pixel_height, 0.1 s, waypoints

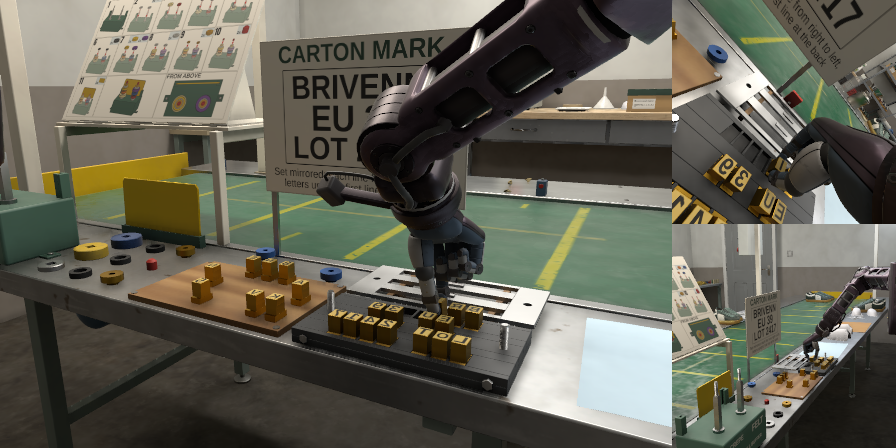R 104 217 522, 7 99 -9, 50 4 86, 5, tips 13 26 104, 13 50 105, 6 37 55, -8 34 49, -18 34 45. Base. Camera 242, 0 24 97, 100 1 0

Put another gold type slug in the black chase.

R440304023507501504495t501507498i501493498m500500501r500500500l501500501 B500500500
